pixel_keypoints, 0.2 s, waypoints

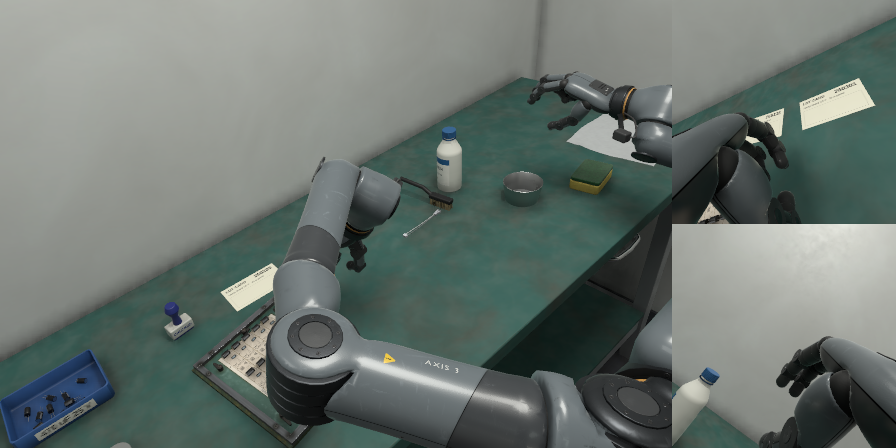R 441 -238 1069, -43 25 87, -55 -83 -4, 50, tips 17 13 123, 27 80 125, 6 80 124, -13 40 66. L 11 81 964, 19 77 61, 88 14 -46, 12, tips 17 -26 108, 26 -66 109, 6 -44 75, -13 -40 66. Camera 1607, -14 -80 -59

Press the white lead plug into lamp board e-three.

R756289500716353500697307500t500500499i500500500m500500500r500500499 L525442555546516548529514550t500500500i500500499m500500499r500499499
